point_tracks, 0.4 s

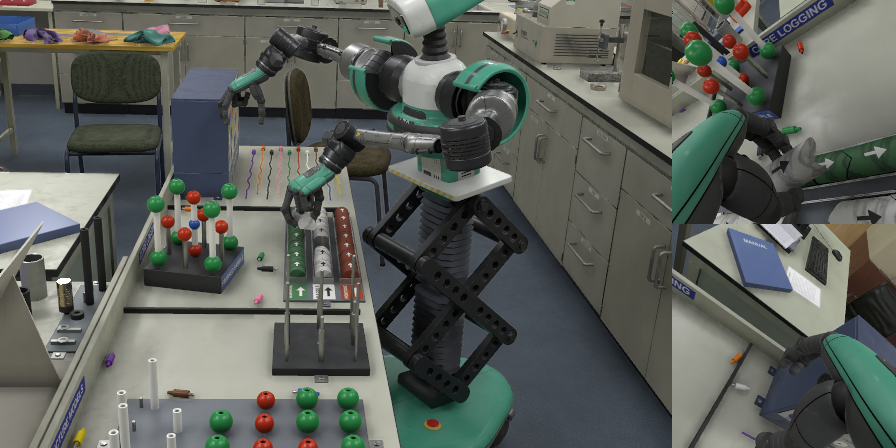R -238 -269 2149, -3 94 35, -100 -2 -4, 71, tips 15 4 124, 24 89 125, 6 90 125, -10 40 66, -21 39 60. L -75 -10 1926, -3 94 35, 94 -10 34, 30, tips 15 -24 124, 24 -70 125, 6 -70 125, -10 -43 56, -22 -42 51. Base. Camera 1562, 3 -93 -36
0: (242.3, 71.9, 2.107)
1: (260.5, 118.8, 2.151)
2: (225.0, 118.1, 2.147)
3: (0.015, 0.004, 0.124)
4: (0.024, 0.089, 0.125)
5: (0.006, 0.090, 0.125)
6: (-0.010, 0.040, 0.066)
7: (-0.021, 0.039, 0.060)
10: (303.1, 168.7, 1.884)
11: (312.6, 217.5, 1.935)
12: (291.9, 219.6, 1.918)
13: (0.015, -0.024, 0.124)
14: (0.024, -0.070, 0.125)
15: (0.006, -0.070, 0.125)
16: (-0.010, -0.043, 0.056)
17: (-0.022, -0.042, 0.051)
base: (0.000, 0.000, 0.000)

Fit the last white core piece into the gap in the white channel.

0: (242.3, 71.7, 2.107)
1: (260.4, 118.7, 2.151)
2: (224.9, 117.9, 2.147)
3: (0.015, 0.003, 0.124)
4: (0.024, 0.090, 0.125)
10: (321.9, 176.7, 1.880)
11: (328.3, 226.5, 1.923)
12: (312.9, 226.4, 1.921)
13: (0.016, -0.042, 0.119)
14: (0.023, -0.061, 0.123)
15: (0.006, -0.062, 0.123)
17: (-0.021, -0.041, 0.051)
